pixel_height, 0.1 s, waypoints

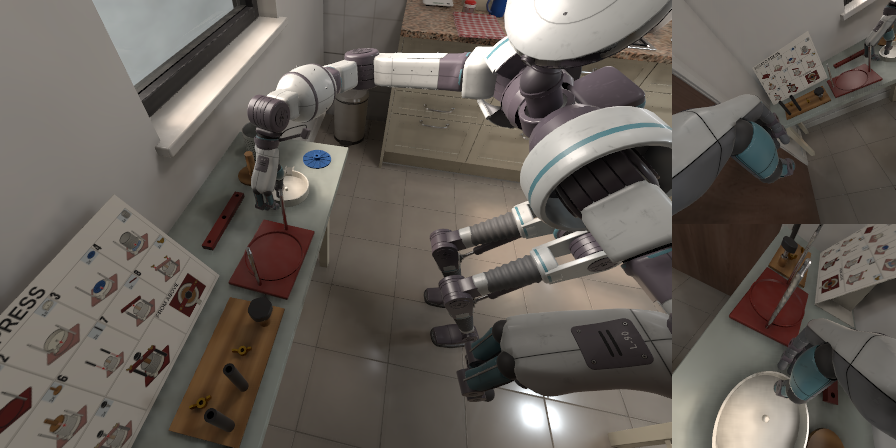R -166 681 660, 8 98 20, -35 21 -91, 20, tips 21 38 153, 30 78 155, 6 78 154. L 203 384 94, 0 100 0, 100 0 -2, 28, tips 21 -34 153, 30 -82 155, 6 -82 154. Base. Camera 715, 2 77 64, 100 -2 0

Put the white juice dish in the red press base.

R276199027500500500499t500500499i500500500m500499501 L504375331500500500499t500500500i500500500m500501500 B501500500
